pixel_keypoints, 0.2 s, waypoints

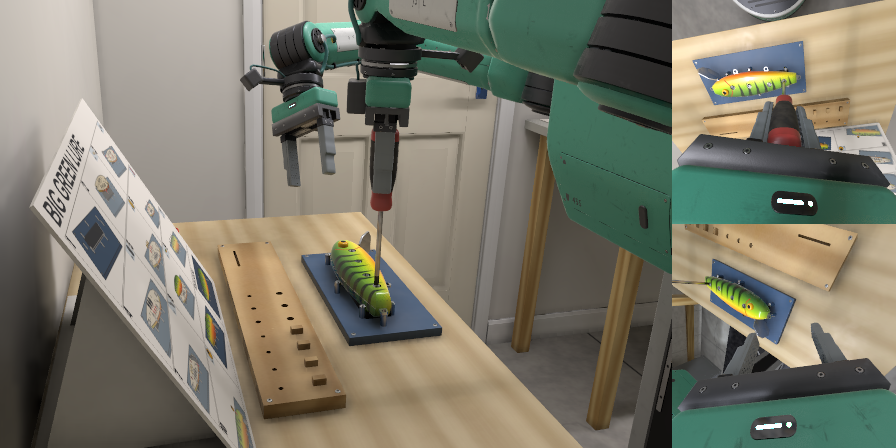R -40 -80 1026, 11 98 -16, -69 19 69, 70. L 55 -54 777, -4 94 34, -6 34 -94, 29. Base. Camera 387, 3 -94 -34

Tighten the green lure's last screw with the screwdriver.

R466314500 L550274500539434507549422491 B500500500
